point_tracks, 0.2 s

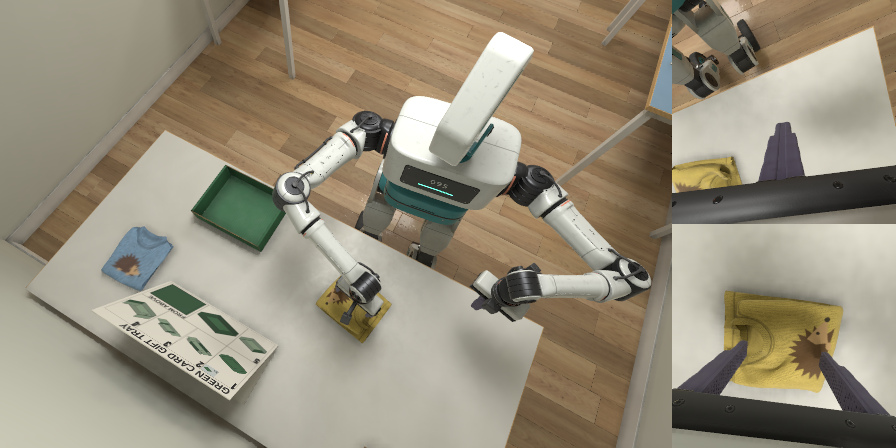R 56 241 1128, -7 33 94, -76 -62 17, 110. L 398 228 1012, -2 36 93, 73 64 -23, 0. Base. Camera 1196, 3 -36 -93
0: (357.7, 294.1, 1.015)
1: (369.0, 313.3, 1.117)
2: (337.2, 286.1, 1.139)
10: (494.6, 296.3, 0.900)
11: (479.0, 306.1, 1.009)
12: (473.2, 301.2, 1.014)
base: (0.000, 0.000, 0.000)

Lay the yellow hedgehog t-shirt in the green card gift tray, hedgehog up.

0: (357.0, 295.3, 1.031)
1: (367.9, 313.9, 1.134)
2: (336.6, 287.1, 1.154)
10: (494.6, 296.2, 0.900)
11: (479.0, 306.0, 1.010)
12: (473.1, 301.1, 1.014)
